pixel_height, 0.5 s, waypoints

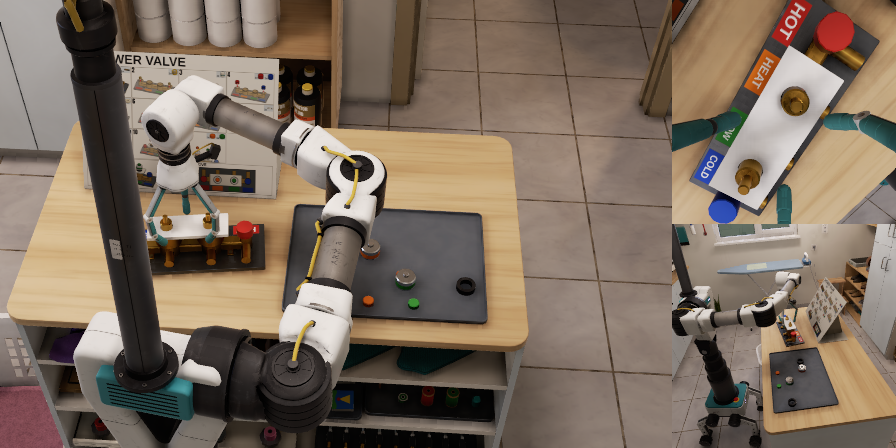R -286 1410 1281, 0 100 0, 10 0 -100, 89, tips 0 -54 199, 43 25 199, -42 25 199. Base. Camera 1495, 1 74 68, 100 -1 0

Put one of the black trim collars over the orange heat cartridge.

R209218115500505500499t500503500i500500500m500500500 B500500500
